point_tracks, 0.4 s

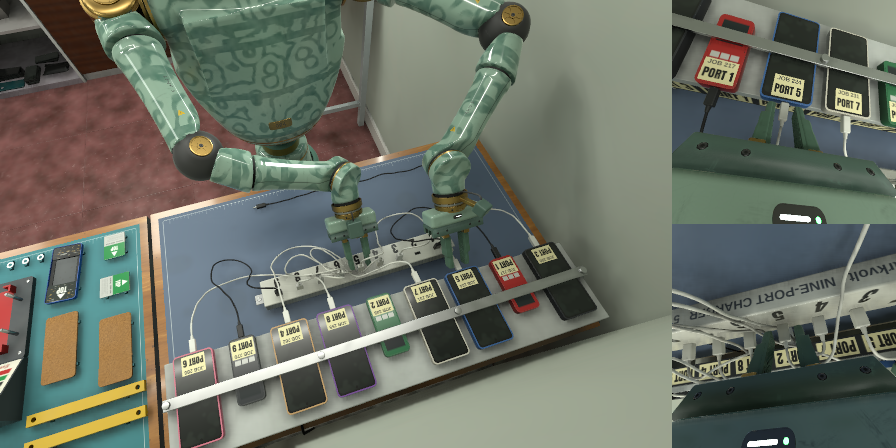R 55 90 828, 22 93 30, 95 -27 13, 29. L 261 77 752, 21 93 31, -96 26 -13, 25. Base. Camera 832, -1 -47 -88
0: (348.0, 213.7, 0.792)
1: (348.6, 263.9, 0.825)
2: (368.0, 258.1, 0.831)
10: (449.8, 206.2, 0.715)
11: (446.5, 261.5, 0.749)
12: (465.4, 255.8, 0.755)
base: (0.000, 0.000, 0.000)

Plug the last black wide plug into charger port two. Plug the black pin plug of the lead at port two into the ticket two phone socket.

0: (342.6, 191.4, 0.769)
1: (343.4, 243.7, 0.803)
2: (363.3, 237.8, 0.811)
10: (444.7, 192.5, 0.707)
11: (441.9, 249.0, 0.741)
12: (461.0, 243.1, 0.747)
